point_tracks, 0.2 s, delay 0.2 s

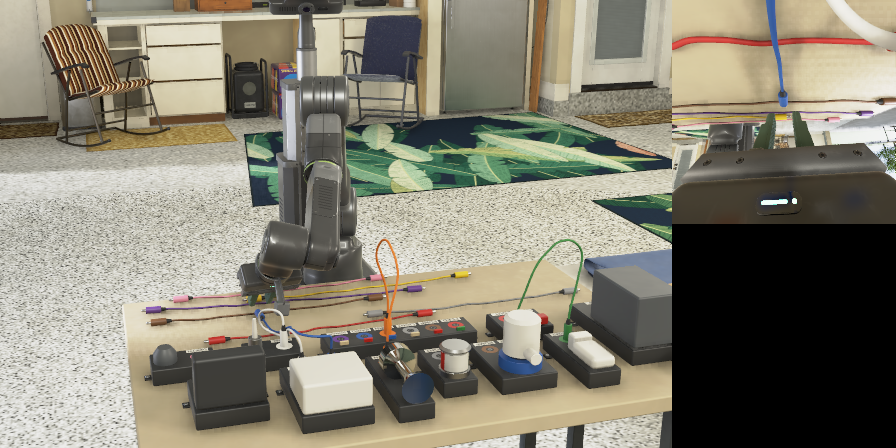R -148 145 1782, -25 48 84, -93 12 -34, 24. Base. Camera 710, -1 -95 -30
0: (271.0, 270.0, 1.681)
1: (270.1, 295.4, 1.789)
2: (248.7, 298.7, 1.774)
base: (0.000, 0.000, 0.000)

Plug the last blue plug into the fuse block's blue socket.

0: (271.1, 279.4, 1.686)
1: (270.7, 303.9, 1.795)
2: (249.2, 307.0, 1.780)
